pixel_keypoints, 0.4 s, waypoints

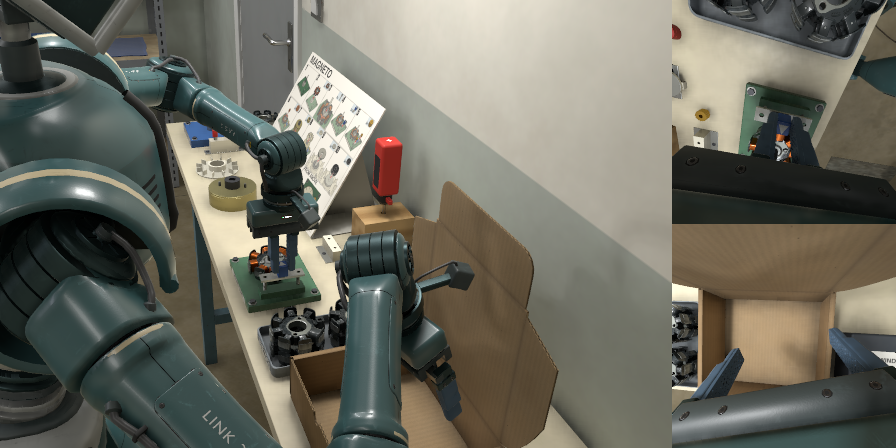R 100 188 837, 28 71 64, 56 42 -71, 110. L -91 68 1182, -3 86 51, -94 15 -31, 17. Base. Camera 720, 3 -87 -49

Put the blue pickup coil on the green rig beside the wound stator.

R559636500 L446476504438567505455564503 B500500500
